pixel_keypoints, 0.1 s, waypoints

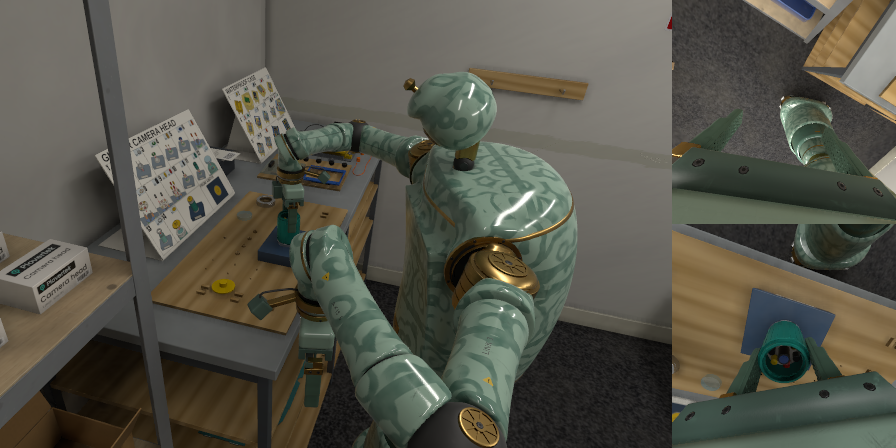R -123 -6 1245, -8 86 50, 28 50 -82, 58. L -36 224 741, -8 86 50, -1 -50 86, 110. Base. Camera 1586, 8 -86 -50

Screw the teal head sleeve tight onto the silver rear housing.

R454433501456486499450505504 L481623501478668500475762500 B500500500
